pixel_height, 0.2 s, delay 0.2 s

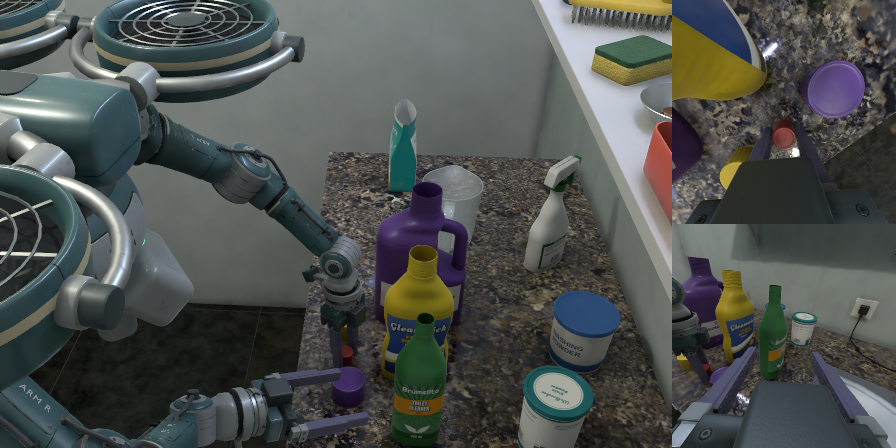R 12 816 707, 87 26 41, 42 0 -91, 80. L 16 991 957, 4 100 -3, -64 0 -77, 32. Camera 1007, 0 58 81, 100 0 0

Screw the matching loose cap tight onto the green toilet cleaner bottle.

R344396191 L344353022500498500468
